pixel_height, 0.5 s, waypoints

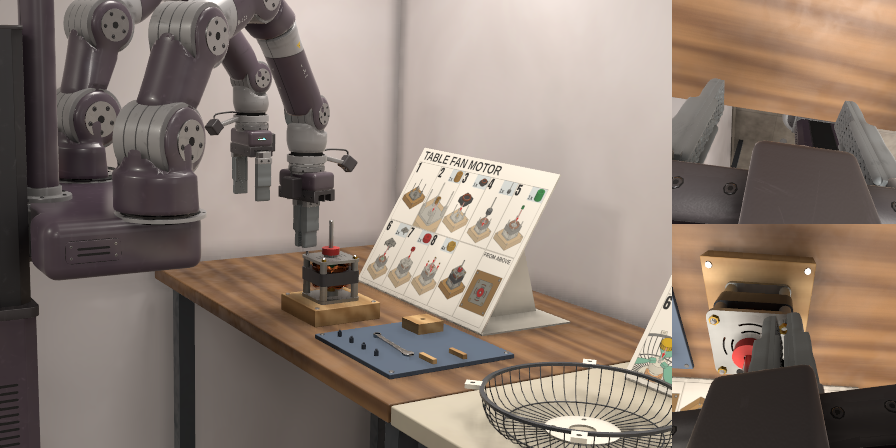R -46 369 1824, 0 100 -1, -69 1 72, 7. L -162 321 2060, 0 100 0, 49 0 -87, 94. Base. Camera 493, 0 18 98, 100 -2 0

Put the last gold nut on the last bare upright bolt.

R306241120501489500493 L250190173 B500500500
